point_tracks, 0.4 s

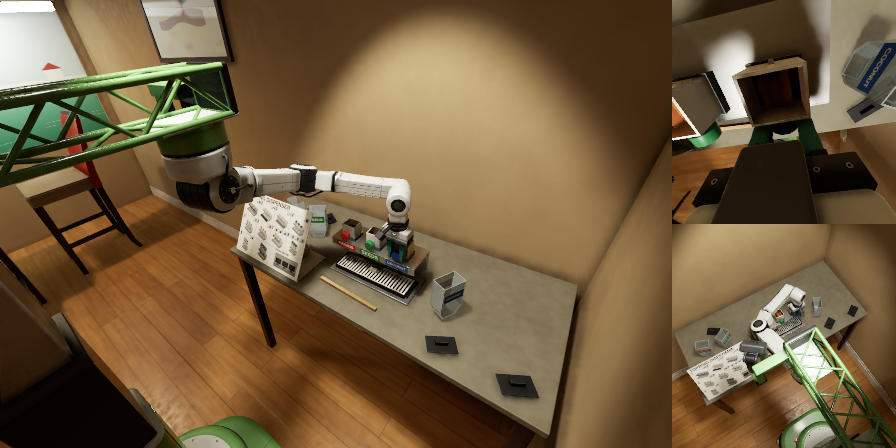R 216 110 1065, 8 83 55, 78 29 -55, 36. Base. Camera 890, -8 -83 -55
0: (396.9, 226.3, 0.998)
1: (388.8, 251.4, 1.080)
2: (402.8, 256.9, 1.050)
base: (0.000, 0.000, 0.000)

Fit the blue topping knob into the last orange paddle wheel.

0: (396.8, 226.4, 0.998)
1: (383.9, 249.6, 1.091)
2: (407.9, 259.0, 1.038)
